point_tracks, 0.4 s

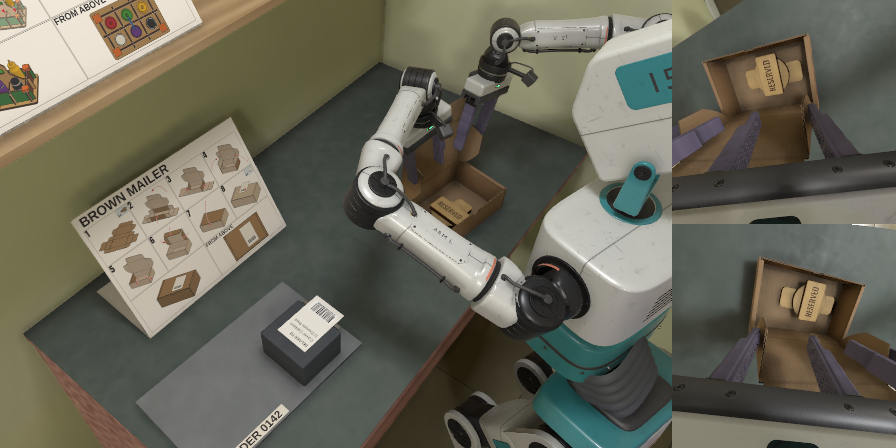R 315 -201 1473, -17 77 62, -69 36 -63, 69. L 204 -128 1405, 17 55 82, -77 59 -24, 70. Base. Camera 1130, 0 -68 -74
0: (483.4, 93.2, 1.399)
1: (477.5, 133.5, 1.501)
2: (456.9, 143.7, 1.444)
10: (421.8, 131.3, 1.307)
11: (410.1, 178.1, 1.394)
12: (439.1, 155.6, 1.416)
base: (0.000, 0.000, 0.000)

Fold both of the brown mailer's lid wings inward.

0: (495.0, 92.8, 1.402)
1: (478.6, 129.3, 1.512)
2: (477.2, 147.8, 1.436)
10: (419.7, 140.1, 1.290)
11: (402.9, 179.3, 1.393)
12: (444.7, 169.9, 1.385)
